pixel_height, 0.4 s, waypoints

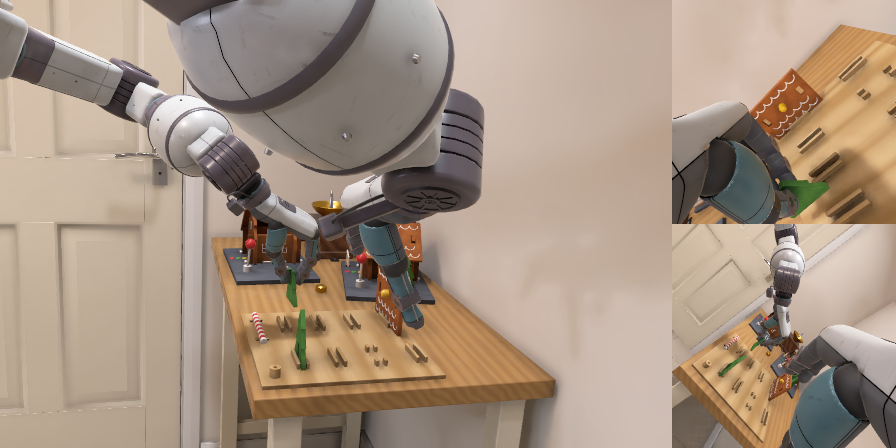R 72 220 716, 22 88 42, -37 -32 87, 119, tips 21 -14 152, 30 130 154, 6 130 155. L -61 376 1186, 1 97 23, -97 6 -23, 2, tips 22 -45 153, 30 -68 154, 6 -68 155. Base. Camera 480, 1 22 97, 100 -6 0

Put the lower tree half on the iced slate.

R384274259500500500500t500500500i500500500m500500500 L306255101499499502498t501491497i501504499m500504498 B500500500
